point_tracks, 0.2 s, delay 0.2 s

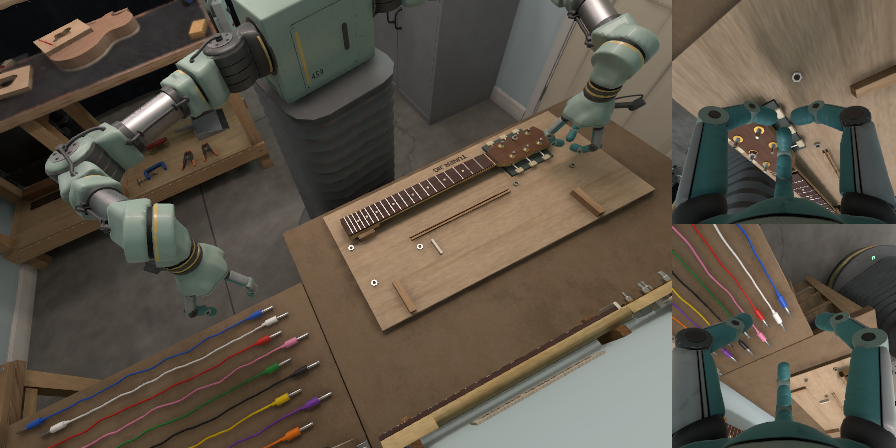R -217 134 643, 16 52 84, 57 -74 35, 80, tips 0 -48 147, 42 24 147, -42 24 147. L 577 -197 798, 16 52 84, 42 74 -53, 18, tips 0 17 132, 14 -9 132, -15 -8 133. Base. Camera 739, -16 -52 -84
0: (195.2, 265.5, 0.542)
1: (209.4, 310.6, 0.625)
2: (243.6, 269.9, 0.660)
3: (0.000, -0.048, 0.147)
4: (0.042, 0.024, 0.147)
5: (-0.042, 0.024, 0.147)
10: (590.6, 104.3, 0.697)
11: (572.0, 148.7, 0.788)
12: (559.9, 139.6, 0.808)
13: (0.000, 0.017, 0.132)
14: (0.014, -0.009, 0.132)
15: (-0.015, -0.008, 0.133)
base: (0.000, 0.000, 0.000)

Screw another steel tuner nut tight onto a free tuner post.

0: (195.1, 265.4, 0.542)
1: (209.4, 310.4, 0.625)
2: (243.5, 269.9, 0.660)
10: (603.6, 110.0, 0.692)
11: (585.8, 150.9, 0.786)
12: (568.2, 147.7, 0.799)
14: (0.015, -0.009, 0.132)
